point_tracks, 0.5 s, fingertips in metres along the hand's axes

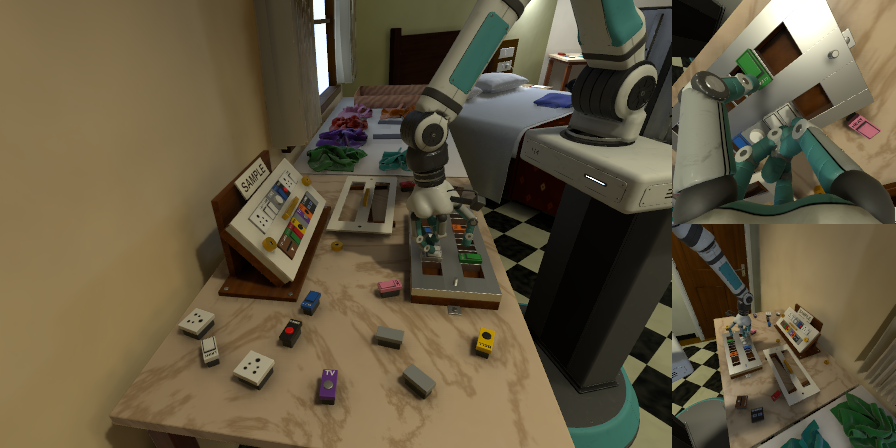R 222 43 759, 24 85 46, -95 12 28, 46, tips 0 -57 146, -20 7 91, 10 15 148, -10 14 147, 14 4 117. Base. Camera 1294, -5 -86 -51
0: (430.7, 193.5, 0.703)
1: (452.7, 241.0, 0.750)
2: (421.4, 244.1, 0.768)
3 thumb: (0.000, -0.057, 0.146)
4 index: (-0.020, 0.007, 0.091)
5 middle: (0.010, 0.015, 0.148)
6 ring: (-0.010, 0.014, 0.147)
7 little: (0.014, 0.004, 0.117)
base: (0.000, 0.000, 0.000)

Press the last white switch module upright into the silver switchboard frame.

0: (431.1, 194.7, 0.684)
1: (451.7, 240.5, 0.742)
2: (420.3, 247.0, 0.747)
3 thumb: (0.000, -0.059, 0.146)
4 index: (-0.020, 0.007, 0.093)
5 middle: (0.011, 0.014, 0.148)
7 little: (0.017, 0.006, 0.112)
